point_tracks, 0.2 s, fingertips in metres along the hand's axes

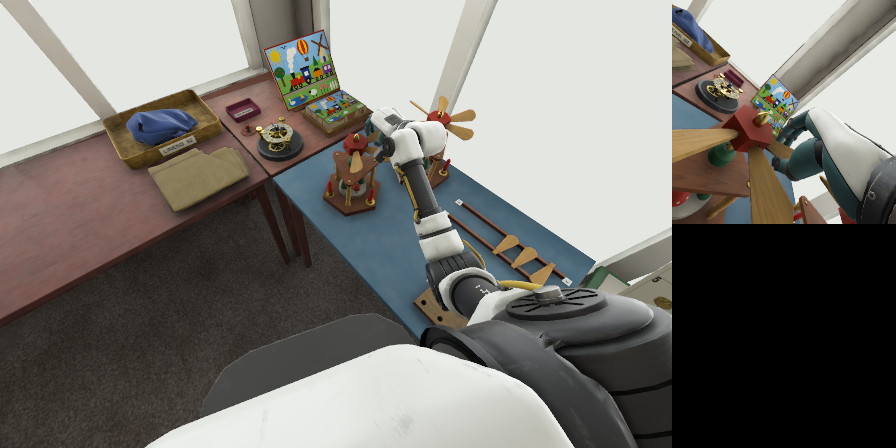R 114 -262 771, -13 7 99, -48 -88 0, 20, tips 15 29 125, 24 63 125, 6 65 125, -10 43 56, -22 42 51. Base. Camera 732, 0 -55 -83
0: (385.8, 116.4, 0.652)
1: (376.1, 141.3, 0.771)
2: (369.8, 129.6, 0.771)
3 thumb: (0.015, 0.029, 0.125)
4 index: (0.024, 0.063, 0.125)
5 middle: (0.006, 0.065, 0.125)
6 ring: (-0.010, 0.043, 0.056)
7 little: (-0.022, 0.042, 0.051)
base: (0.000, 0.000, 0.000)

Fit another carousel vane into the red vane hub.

0: (383.1, 118.8, 0.646)
1: (375.3, 141.1, 0.765)
2: (372.4, 133.4, 0.766)
3 thumb: (0.017, 0.047, 0.119)
4 index: (0.022, 0.054, 0.122)
5 middle: (0.006, 0.056, 0.121)
